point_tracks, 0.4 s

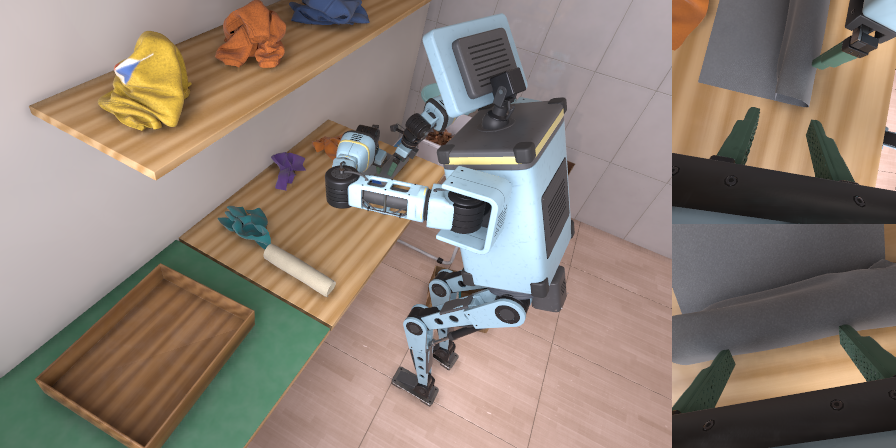R 245 -234 1852, -27 61 74, 51 -56 65, 109. L 133 -210 1714, 15 37 92, 85 42 -31, 50. Base. Camera 1149, 10 -71 -69
0: (407.7, 142.6, 1.762)
1: (389.0, 172.6, 1.810)
2: (402.6, 157.0, 1.893)
10: (368.3, 149.6, 1.604)
11: (379.2, 169.9, 1.703)
12: (362.7, 162.7, 1.725)
base: (0.000, 0.000, 0.000)

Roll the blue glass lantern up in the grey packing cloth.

0: (401.0, 138.7, 1.768)
1: (382.5, 168.7, 1.815)
2: (396.4, 153.4, 1.899)
10: (368.3, 149.6, 1.604)
11: (379.2, 170.0, 1.703)
12: (362.7, 162.8, 1.725)
